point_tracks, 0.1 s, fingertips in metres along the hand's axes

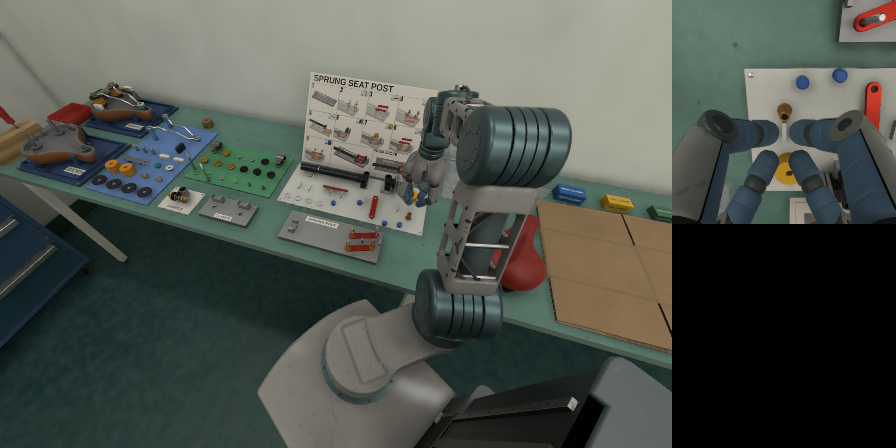R 232 -77 793, 0 61 79, -45 -70 55, 20, tips 0 -19 157, 20 0 158, 0 19 157, -20 0 158. Camera 1465, 0 -61 -79
0: (424.9, 164.6, 0.699)
1: (418.5, 201.2, 0.783)
2: (410.1, 192.3, 0.804)
3 thumb: (0.000, -0.019, 0.157)
4 index: (0.020, 0.000, 0.158)
5 middle: (0.000, 0.019, 0.157)
6 ring: (-0.020, 0.000, 0.158)

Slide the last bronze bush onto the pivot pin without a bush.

0: (424.7, 165.2, 0.700)
1: (418.4, 201.7, 0.784)
2: (410.0, 192.8, 0.806)
